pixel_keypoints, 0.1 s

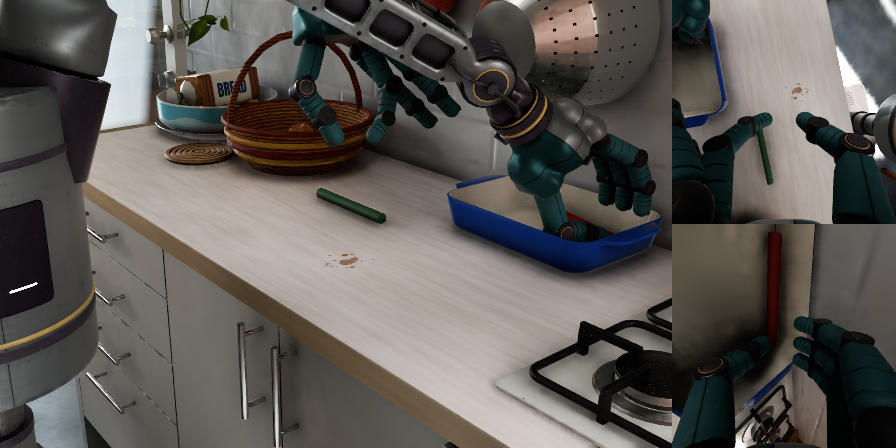R 430 -17 1290, 66 55 51, 59 -80 9, 38, tips 0 -38 232, 37 29 235, 0 29 235, -37 29 235. L 29 -153 1305, 15 98 -9, -90 10 -42, 41, tips 0 36 232, 37 -164 207, 0 -33 235, -37 -164 207. Camera 501, 0 -94 -35

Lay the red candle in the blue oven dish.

R741396461769482468787440468t500506500i500501500m500499500r500500500 L506248500499358499535355501t500500500i500500500m500501500r500500500
